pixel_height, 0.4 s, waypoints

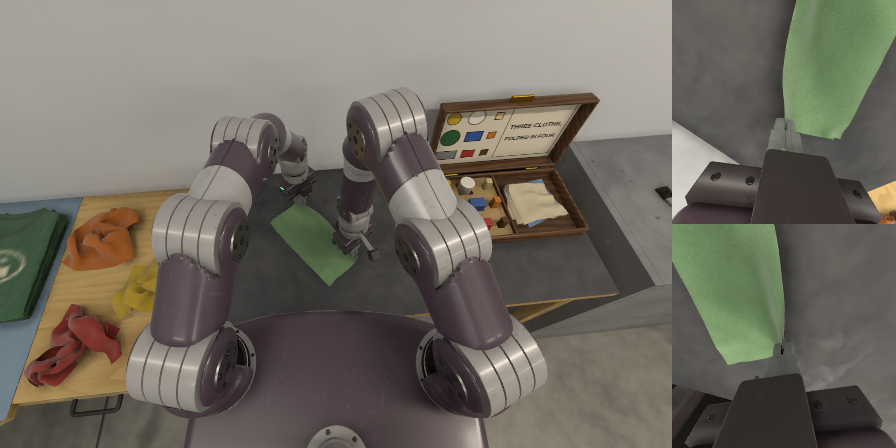R 42 795 371, 1 100 0, 74 0 68, 2. L -106 794 532, 0 100 1, -73 0 -68, 3. Base. Head 0 60. Camera 835, 0 87 49, 100 0 0

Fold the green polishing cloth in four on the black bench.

R356247021500500500498 L306199022501500500503 B500501500
